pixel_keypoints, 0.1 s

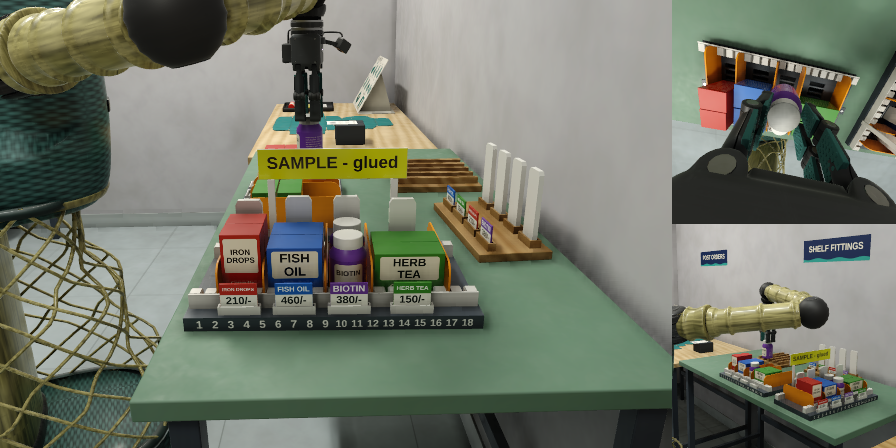R -54 -231 1137, 1 94 34, -6 34 -94, 39. Base. Camera 384, -1 -94 -33

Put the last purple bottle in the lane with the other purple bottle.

R462248499465337497464344502
